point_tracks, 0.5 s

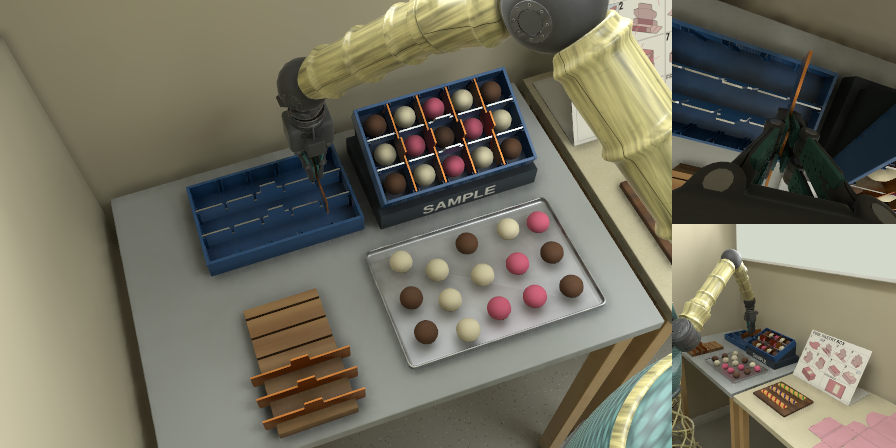R -45 -112 1406, 3 50 87, 95 -29 13, 2. Base. Camera 2100, -6 -54 -84
0: (307.1, 124.9, 1.302)
1: (305.8, 165.2, 1.405)
2: (317.0, 161.9, 1.408)
base: (0.000, 0.000, 0.000)

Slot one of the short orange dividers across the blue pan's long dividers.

0: (309.6, 133.5, 1.321)
1: (308.5, 172.2, 1.424)
2: (318.4, 169.3, 1.427)
